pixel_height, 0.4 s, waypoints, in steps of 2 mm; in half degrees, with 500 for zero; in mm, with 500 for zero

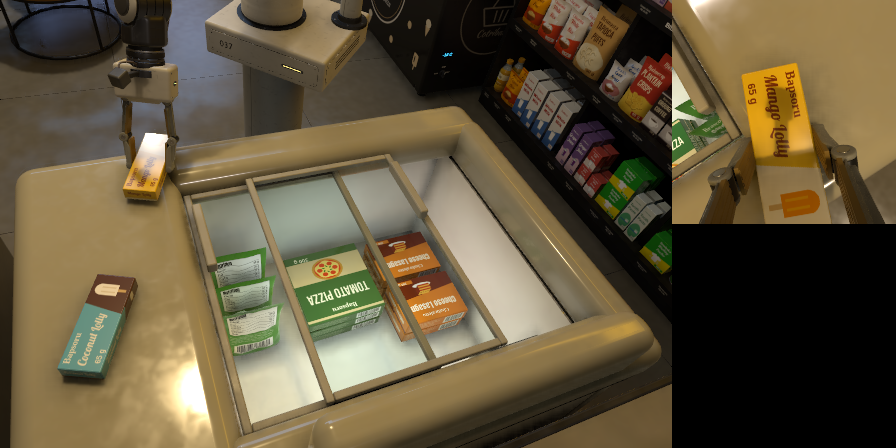R -278 685 710, -1 91 -41, -100 0 2, 59. Camera 1486, 9 76 65, 99 -12 0

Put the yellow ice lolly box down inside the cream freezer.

R156137425500500500497
